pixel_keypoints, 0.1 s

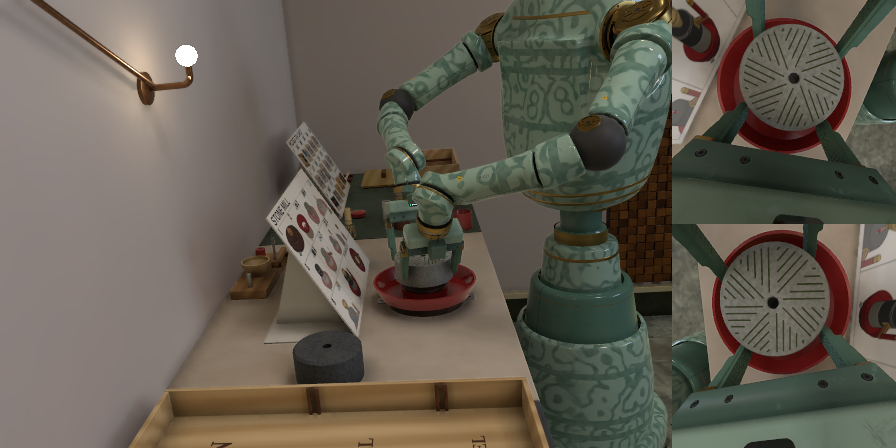R 183 64 1444, 13 99 -2, -99 13 -8, 95. L 195 95 1345, 3 72 69, 99 -13 8, 95. Base. Camera 603, -10 -95 -30

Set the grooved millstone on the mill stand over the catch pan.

R575465497604540494558549495 L596509508616561510566571511 B500500500
